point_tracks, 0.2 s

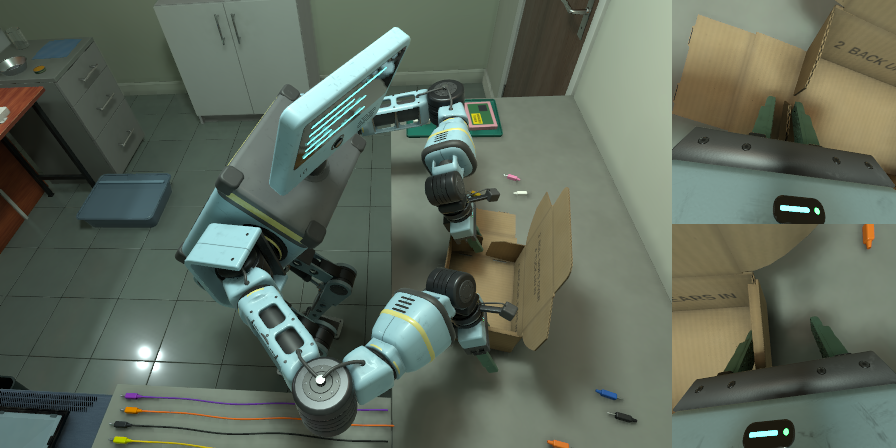R 327 269 909, 53 71 47, -19 64 -75, 70. L 359 47 1081, 55 61 57, -20 76 -62, 25. Base. Camera 927, -9 -64 -76
0: (467.4, 315.0, 0.853)
1: (487.3, 331.9, 0.943)
2: (490.6, 368.4, 0.875)
10: (458.8, 211.9, 1.012)
11: (476.9, 248.7, 1.067)
12: (476.7, 234.7, 1.095)
base: (0.000, 0.000, 0.000)

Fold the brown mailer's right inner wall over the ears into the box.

0: (465.6, 320.1, 0.868)
1: (487.0, 338.2, 0.954)
2: (490.1, 373.6, 0.884)
10: (461.4, 214.8, 1.011)
11: (480.7, 253.8, 1.058)
12: (481.9, 236.3, 1.092)
